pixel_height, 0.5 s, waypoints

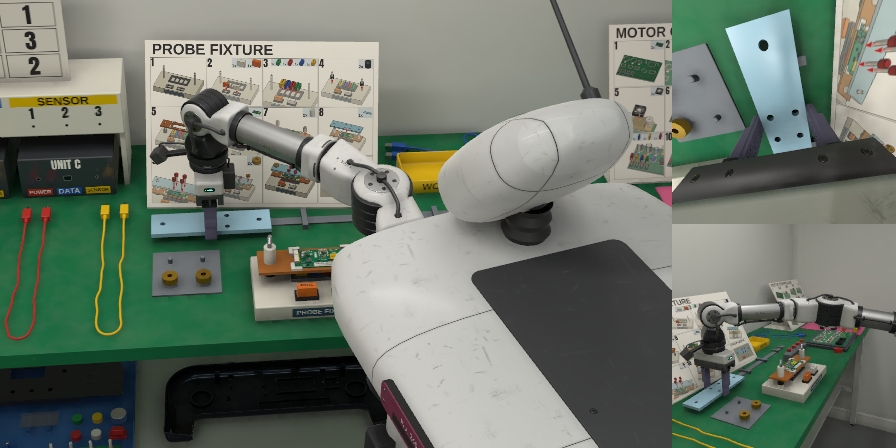R -185 1184 1597, 0 100 0, -12 0 99, 57. Camera 1205, 2 60 80, 100 -3 0

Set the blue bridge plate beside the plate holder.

R210220021500500500510
